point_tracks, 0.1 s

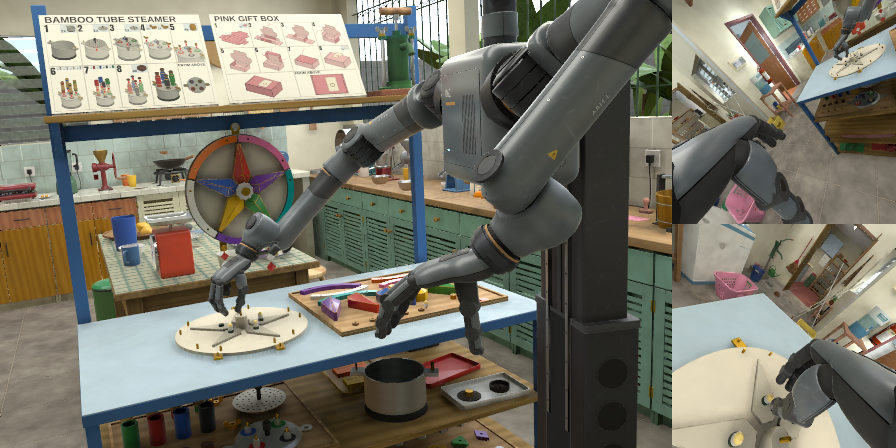R -271 218 1595, 4 99 17, -86 12 -49, 19, tips 17 29 123, 25 65 124, 6 65 124, -13 40 66. L 128 146 823, -12 96 25, 92 20 -33, 96, tips 17 13 122, 29 -106 123, 6 -107 125, -18 -107 121. Base. Camera 1381, -7 -98 -18
0: (226.7, 262.2, 1.575)
1: (237.1, 306.0, 1.605)
2: (222.7, 308.9, 1.585)
3: (0.017, 0.029, 0.123)
4: (0.025, 0.065, 0.124)
5: (0.006, 0.065, 0.124)
6: (-0.013, 0.040, 0.066)
10: (445.6, 246.8, 0.793)
11: (474.2, 343.9, 0.804)
12: (389.5, 321.4, 0.843)
13: (0.017, 0.013, 0.122)
14: (0.029, -0.106, 0.123)
15: (0.006, -0.107, 0.125)
16: (-0.018, -0.107, 0.121)
base: (0.000, 0.000, 0.000)

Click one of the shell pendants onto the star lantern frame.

0: (237.2, 253.4, 1.581)
1: (247.2, 297.1, 1.612)
2: (233.5, 300.2, 1.589)
4: (0.026, 0.065, 0.124)
10: (446.0, 246.7, 0.793)
11: (474.5, 343.8, 0.804)
12: (389.8, 321.2, 0.843)
